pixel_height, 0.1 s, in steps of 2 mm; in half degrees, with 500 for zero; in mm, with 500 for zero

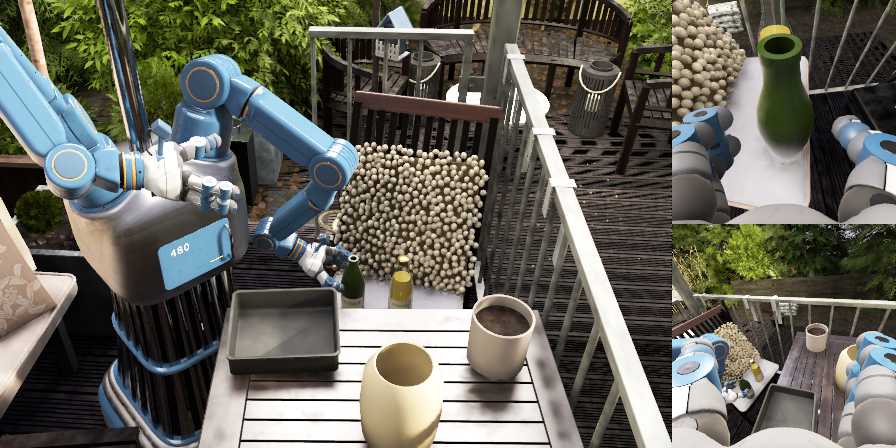R -192 555 885, 93 18 32, 29 18 -94, 115, tips 0 -72 116, 15 70 117, -15 70 117. L 7 1148 1311, 86 50 -13, -15 0 -99, 83, tips 0 53 116, 15 -52 117, -15 -52 117. Camera 1751, 0 60 80, 100 0 0

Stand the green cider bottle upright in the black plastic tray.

R216168598 L345280288500500501501t500501500i500499500m500499500
